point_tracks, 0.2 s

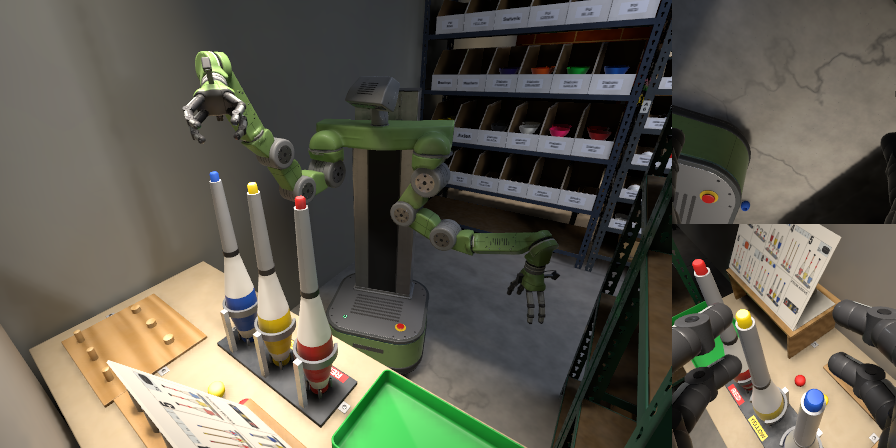R -252 -202 716, 25 78 -58, -97 16 -20, 58, tips 18 -37 146, 18 37 146, -18 37 147, -18 -37 147. L 668 288 1191, 4 89 45, 1 45 -89, 126, tips 18 74 147, 18 -74 147, -18 -74 147, -18 74 147. Base. Camera 1341, -5 -89 -45
0: (214.5, 96.7, 0.785)
1: (235.5, 126.3, 0.723)
2: (197.4, 130.0, 0.708)
3: (0.018, -0.037, 0.146)
4: (0.018, 0.037, 0.146)
5: (-0.018, 0.037, 0.147)
6: (-0.018, -0.037, 0.147)
10: (530.8, 276.4, 1.137)
11: (534.4, 318.7, 1.126)
12: (513.5, 291.0, 1.256)
13: (0.018, 0.074, 0.147)
14: (0.018, -0.074, 0.147)
15: (-0.018, -0.074, 0.147)
16: (-0.018, 0.074, 0.147)
base: (0.000, 0.000, 0.000)

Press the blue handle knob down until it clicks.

0: (214.4, 96.6, 0.786)
1: (235.4, 126.2, 0.724)
2: (197.2, 129.9, 0.708)
3: (0.019, -0.037, 0.146)
6: (-0.018, -0.037, 0.146)
10: (530.8, 276.2, 1.137)
11: (534.3, 318.5, 1.126)
12: (513.4, 290.9, 1.256)
base: (-0.003, 0.004, 0.000)
